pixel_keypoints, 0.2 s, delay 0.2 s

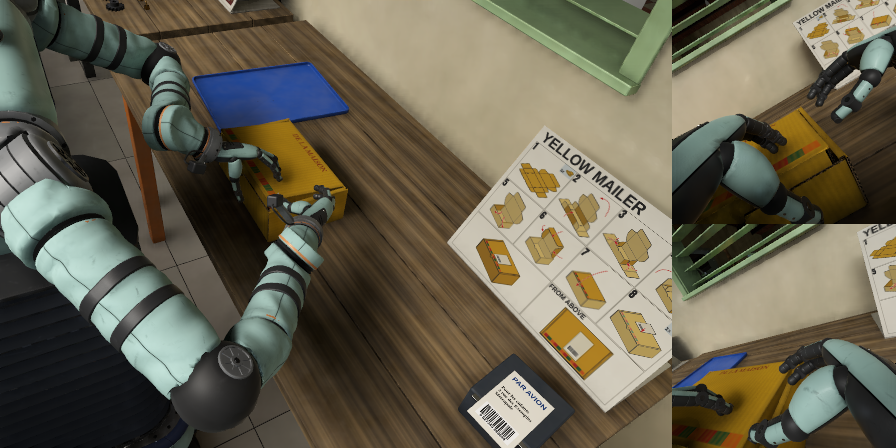R -65 -52 967, -48 -36 80, 87 -28 40, 58, tips 13 3 105, 18 75 105, 1 72 105. L -150 -73 1001, 27 76 59, -82 51 -28, 72, tips 13 2 105, 18 -82 105, 3 -83 105. Base. Camera 776, 12 -70 -70

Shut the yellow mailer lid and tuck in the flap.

R482477452439461473483451469t500499500m502503500 L395381502398472511436440509t500502500m500506501 B500500500
